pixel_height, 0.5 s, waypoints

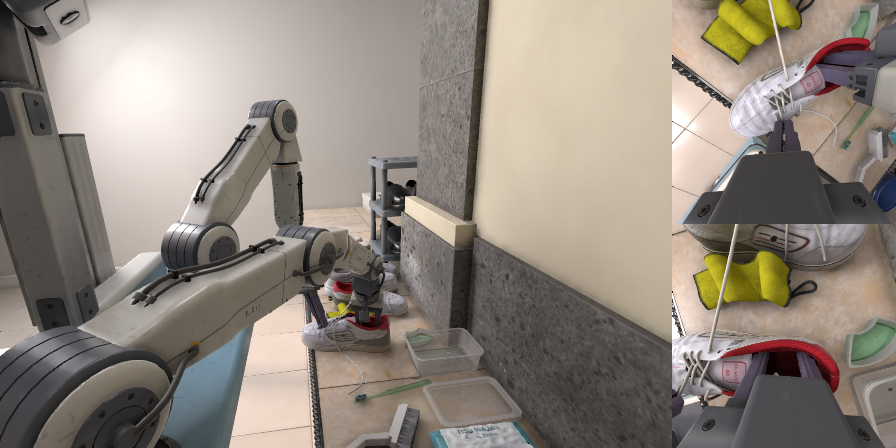R 73 544 819, 5 95 31, 97 4 -26, 39. L -54 498 794, 31 95 -8, 78 -30 -55, 3. Camera 579, -1 27 96, 100 3 0

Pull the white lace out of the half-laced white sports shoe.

R369331029501507501502 L317326080492492504503
